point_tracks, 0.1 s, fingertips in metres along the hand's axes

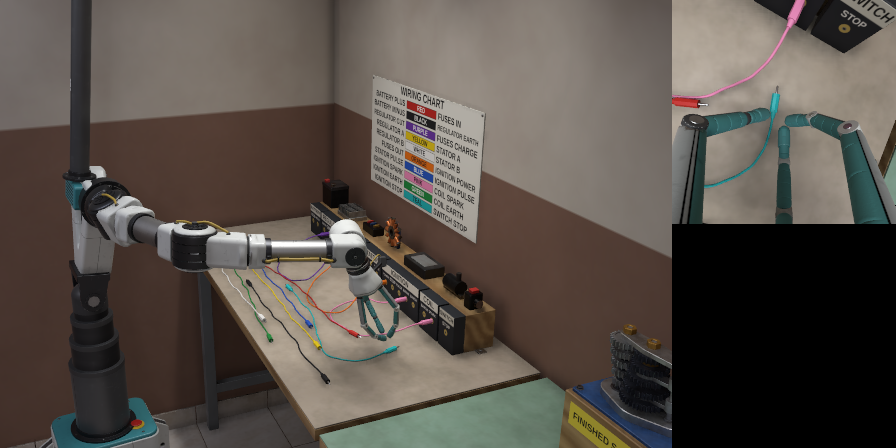R 125 279 1952, 34 84 42, 33 32 -89, 16, tips 0 -27 199, 7 4 199, -7 4 200. Base. Camera 997, 0 -94 -34
0: (369.2, 295.3, 1.901)
1: (381.8, 330.1, 1.968)
2: (387.2, 336.4, 1.936)
3 thumb: (0.000, -0.027, 0.199)
4 index: (0.007, 0.004, 0.199)
5 middle: (-0.007, 0.004, 0.200)
base: (0.000, 0.000, 0.000)

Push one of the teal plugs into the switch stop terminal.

0: (369.9, 296.2, 1.902)
1: (382.0, 330.7, 1.970)
2: (387.9, 337.1, 1.937)
4 index: (0.008, 0.004, 0.199)
5 middle: (-0.007, 0.005, 0.200)
